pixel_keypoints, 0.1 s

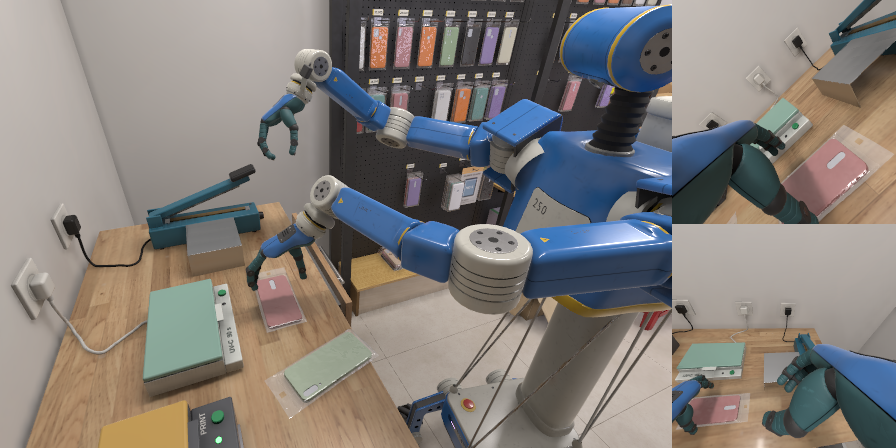R -133 -174 843, 14 99 -2, -97 14 20, 40, tips 15 19 124, 21 74 125, 4 74 125. L -125 119 767, -9 86 50, 94 -10 34, 94, tips 15 8 124, 21 -101 125, 4 -101 125. Base. Camera 567, 1 -86 -51

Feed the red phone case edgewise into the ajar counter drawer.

R438312505456382505433388505t501500500i500500500m500500500 L437526509464584507417601513t500500500i500499500m500500500
